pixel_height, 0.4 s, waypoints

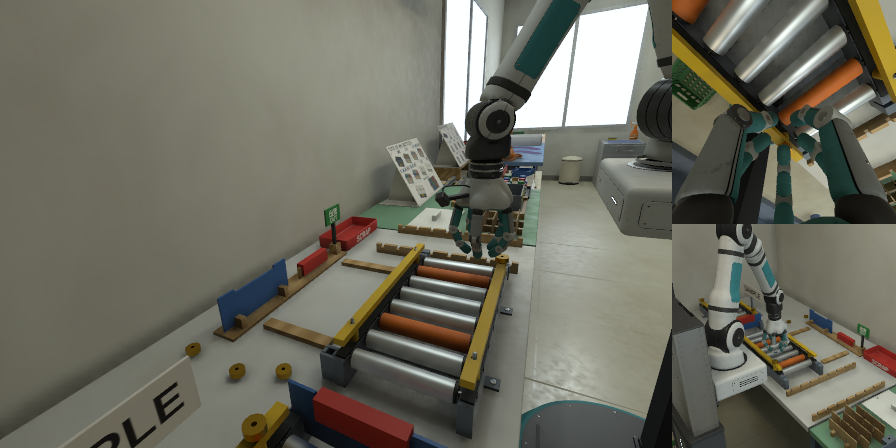R 281 285 640, 0 100 0, 57 0 82, 35, tips 0 -25 146, 25 -8 147, 15 21 146, -15 21 146, -24 -8 146. Base. Camera 421, -2 31 95, 100 8 0

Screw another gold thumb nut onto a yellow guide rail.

R480246136500500500499t500501500i500500500m501499501r500500500l500500500 B542540499
